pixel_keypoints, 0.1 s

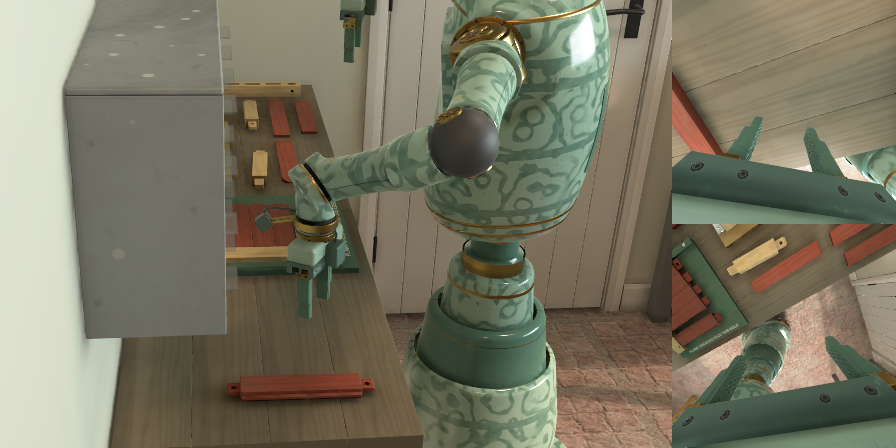R 35 -372 2065, -4 90 44, 14 -43 89, 110. L -35 124 1577, -3 90 44, 41 -39 83, 58. Base. Camera 867, 4 -90 -44

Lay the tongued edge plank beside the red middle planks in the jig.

R518154500 L481548460484630464473668460 B500500500
